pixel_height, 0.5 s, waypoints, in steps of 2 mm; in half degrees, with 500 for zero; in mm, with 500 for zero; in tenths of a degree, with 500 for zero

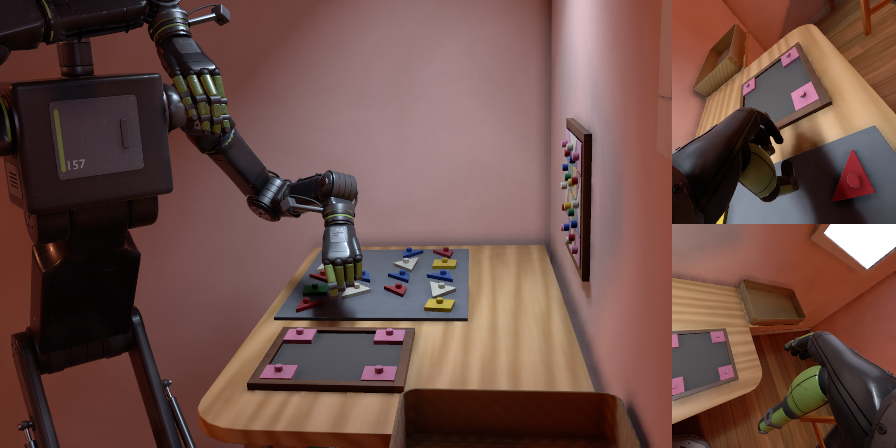R -212 113 1229, 0 100 0, 56 0 -83, 96, tips 15 -12 123, 21 106 124, 4 106 125, -13 107 122, -28 104 102. L -29 483 1452, 0 100 0, 0 0 100, 14, tips 17 -26 106, 17 -68 108, 6 -43 74, -10 -40 66, -21 -39 59. Base. Camera 1311, -1 23 97, 100 6 0

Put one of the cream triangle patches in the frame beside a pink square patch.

R204123599500500500500 L351280411501491500501t500501501i500500500m500500500r500500500l500500499 B500500500
